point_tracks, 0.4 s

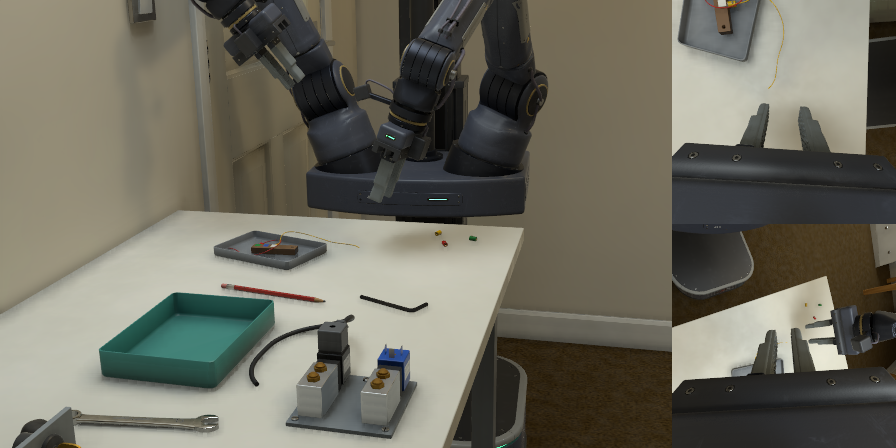R -76 -255 1595, 63 74 23, 69 -40 -60, 16. L 77 -54 1518, -30 88 36, 42 -22 88, 34. Camera 1249, -3 -96 -28
0: (246.3, 22.9, 1.567)
1: (284.6, 82.1, 1.605)
2: (298.1, 71.9, 1.584)
10: (404.9, 123.9, 1.474)
11: (387.4, 187.5, 1.541)
12: (375.3, 193.5, 1.494)

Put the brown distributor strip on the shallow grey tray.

0: (246.4, 22.8, 1.567)
1: (284.7, 82.0, 1.605)
2: (298.2, 71.8, 1.584)
10: (431.4, 130.1, 1.525)
11: (432.2, 196.0, 1.582)
12: (417.6, 202.1, 1.539)
